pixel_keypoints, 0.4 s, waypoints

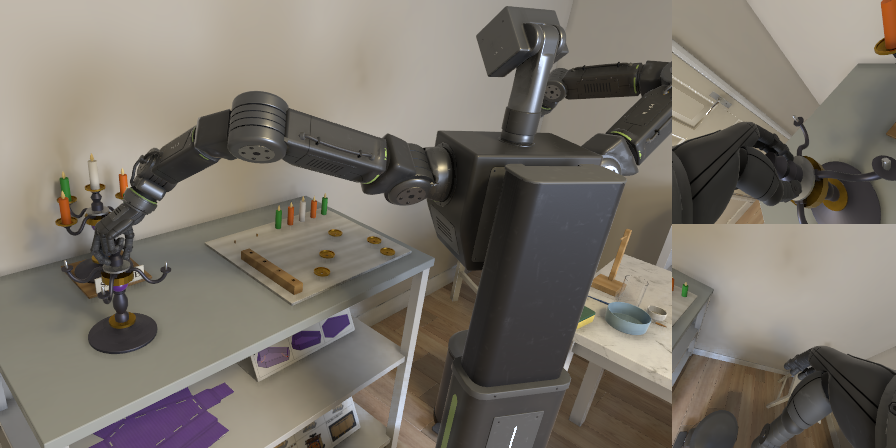R 525 -243 1499, -8 91 41, -24 -42 87, 81, tips 13 -10 103, 18 89 104, 3 90 105, -11 90 102, -24 88 86. L -446 66 1046, -9 90 42, 80 -18 56, 22, tips 13 -21 105, 20 -56 106, 6 -57 105, -8 -33 55, -18 -33 50. Base. Camera 1543, 9 -91 -42

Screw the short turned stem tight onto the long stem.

R688312500688382500669367500 L275466499287545495274549504t501486496i499508498m499507497r500500498l501500499 B500500500
